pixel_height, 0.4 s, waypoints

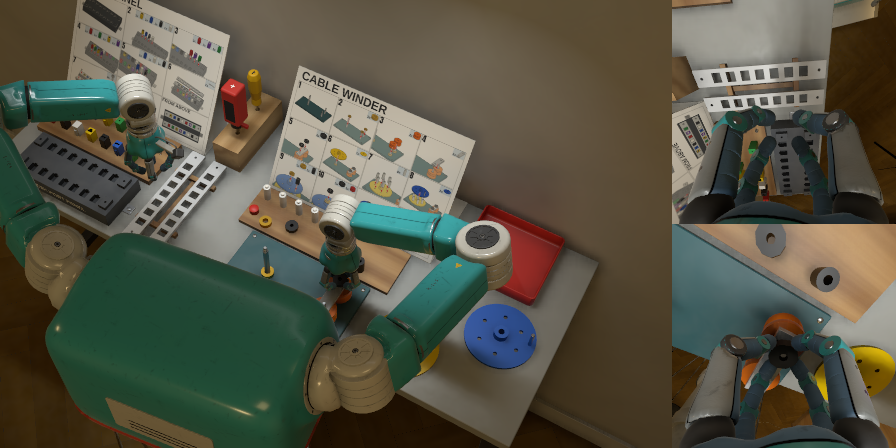R 22 1597 974, 0 100 -1, 70 -1 -72, 25, tips 0 -20 123, 19 0 123, 0 19 122, -20 0 123. L -372 1490 1178, 0 100 -1, 18 -1 -98, 28, tips 0 21 123, 21 0 123, 0 -21 123, -21 0 123. Base. Camera 1675, 1 82 57, 100 -1 0

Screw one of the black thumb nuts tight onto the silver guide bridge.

R339278078500600499484t500509496i490500496m500492497r509500496 L152167185500500500501t500499500i500500500m500500500r500500500 B500500500
